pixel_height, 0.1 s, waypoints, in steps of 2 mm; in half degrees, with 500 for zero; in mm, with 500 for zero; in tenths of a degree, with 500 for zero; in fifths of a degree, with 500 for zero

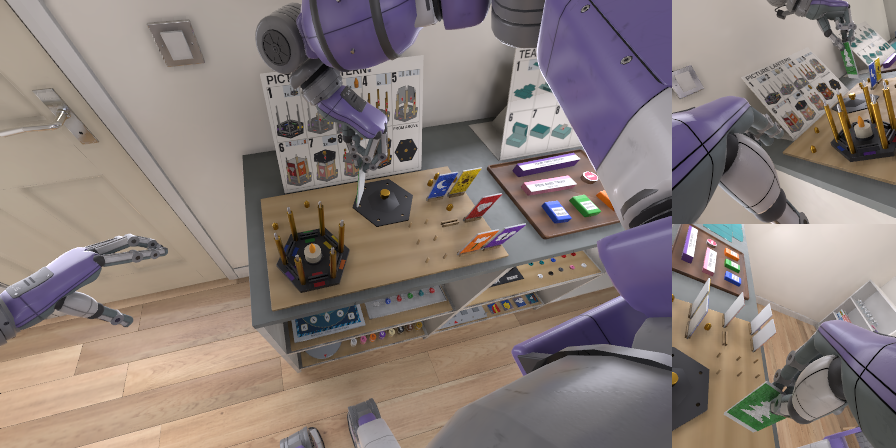R 49 340 380, 5 99 -11, 95 -8 -30, 0, tips 15 40 125, 24 54 126, 7 55 126, -10 42 56. L -311 407 168, 38 88 27, -34 40 -85, 96, tips 15 12 123, 21 -106 124, 4 -106 125, -13 -107 122. Base. Head -21 55. Camera 1400, 0 82 58, 100 0 0

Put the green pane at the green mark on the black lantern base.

R339157537500542501500t502517494i498492497m499491496r500500500 L141284497500500500500 B500499500 E501499
